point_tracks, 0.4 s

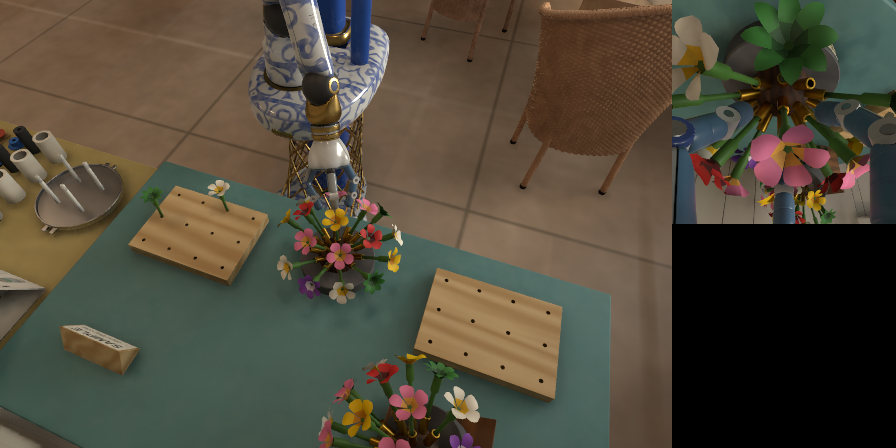R -5 -41 931, 10 91 40, 90 9 -43, 57, tips 0 -37 146, 31 18 146, -32 18 147. Base. Camera 867, -1 -59 -81
0: (327.0, 150.8, 0.883)
1: (317.4, 203.2, 0.947)
2: (348.9, 205.7, 0.914)
3: (0.000, -0.037, 0.146)
4: (0.031, 0.018, 0.146)
5: (-0.032, 0.018, 0.147)
base: (0.000, 0.000, 0.000)

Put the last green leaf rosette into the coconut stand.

0: (326.3, 145.0, 0.878)
1: (315.8, 198.0, 0.944)
2: (349.4, 200.5, 0.908)
3: (0.000, -0.039, 0.146)
4: (0.034, 0.020, 0.146)
5: (-0.034, 0.019, 0.146)
